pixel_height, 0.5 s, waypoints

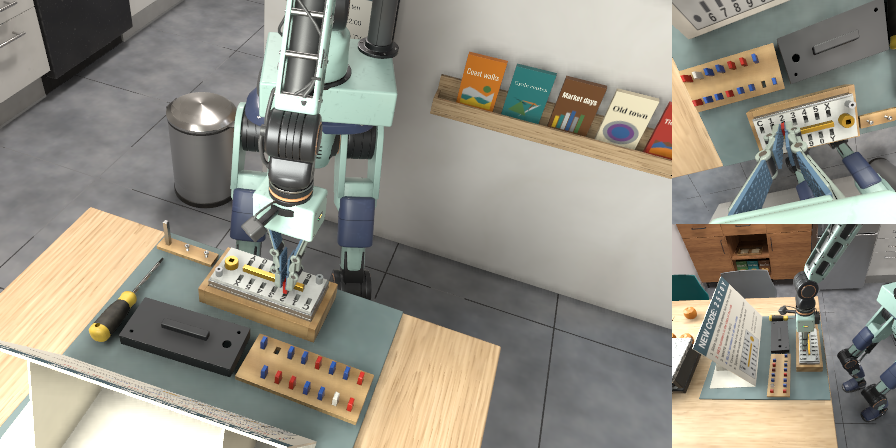R -12 757 681, 0 100 0, -94 0 34, 6. Base. Camera 864, 6 68 73, 100 -9 0

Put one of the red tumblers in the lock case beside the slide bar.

R285282092500500500498
